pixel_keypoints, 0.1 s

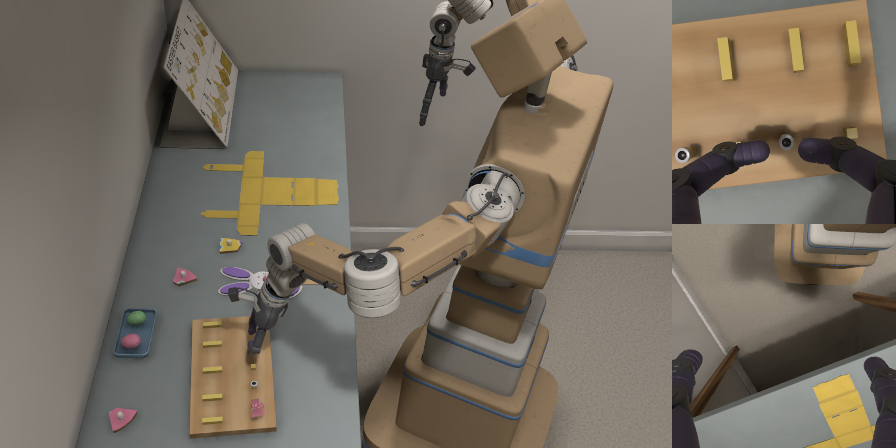R 245 -299 1903, -4 73 68, -43 60 -67, 126, tips 0 -74 146, 0 74 147. L -182 246 1599, -38 68 62, -3 -68 73, 20, tips 0 18 130, 0 -18 131. Base. Camera 1327, 4 -73 -68

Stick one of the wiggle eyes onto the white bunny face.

R602260500 L432619500414661499413681502t500500500i500500500
